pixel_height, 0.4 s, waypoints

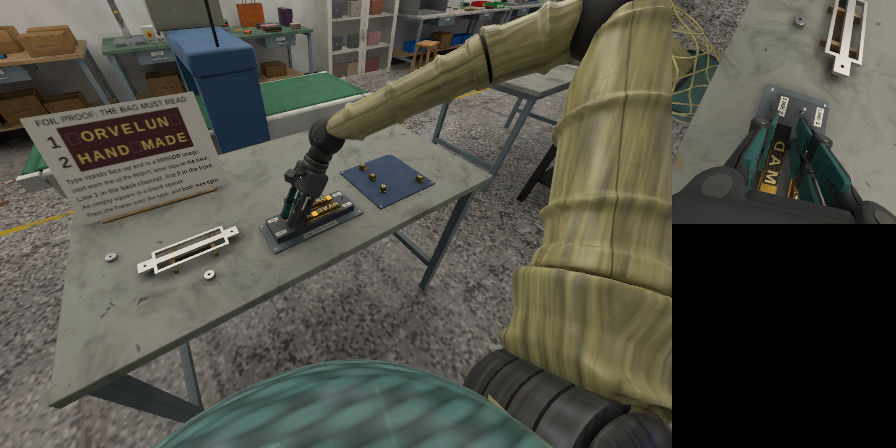R -117 477 495, -42 87 -27, -54 0 84, 25. Base. Camera 542, 0 72 70, 100 0 0

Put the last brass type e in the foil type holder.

R296208084500511500500 B500500500
